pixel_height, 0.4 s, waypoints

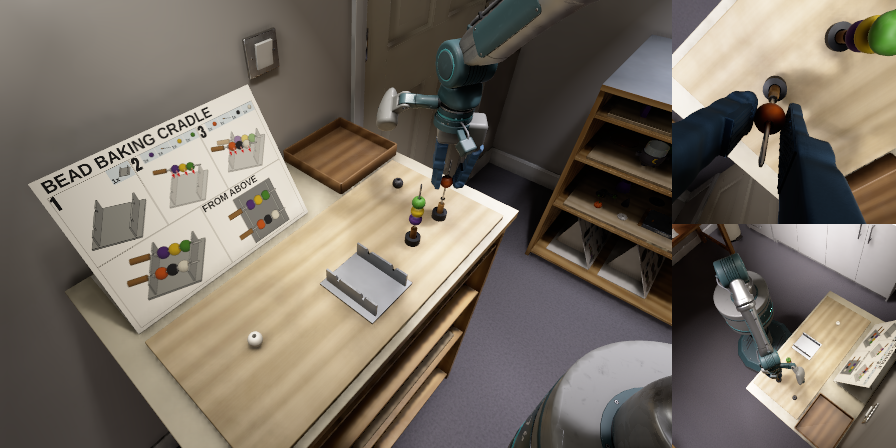R 205 548 668, -1 100 0, -99 -1 15, 24. Camera 661, -1 71 71, 100 2 0

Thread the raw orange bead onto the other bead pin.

R437192080500500500498
